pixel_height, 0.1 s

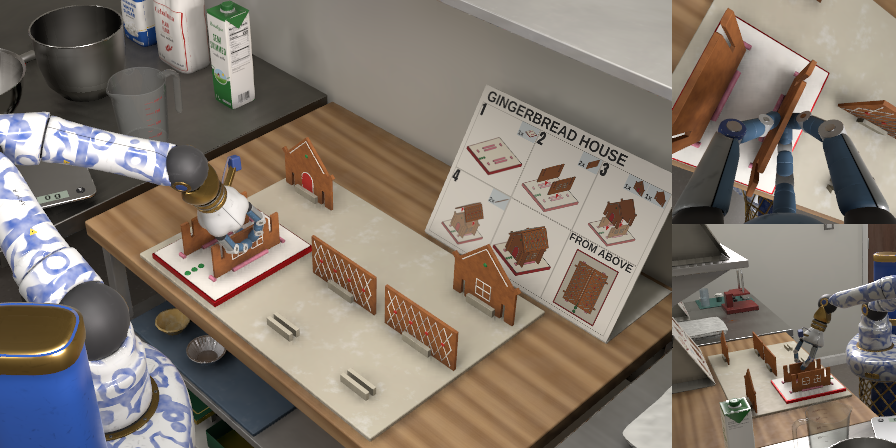R -179 1178 1509, 31 87 39, 68 9 -73, 3, tips 0 -13 147, 8 4 145, -5 4 146. Base. Camera 1256, -1 61 80, 100 2 0

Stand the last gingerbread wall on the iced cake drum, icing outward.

R246237078500500500504t500497500i502501500m498501500 B500500500
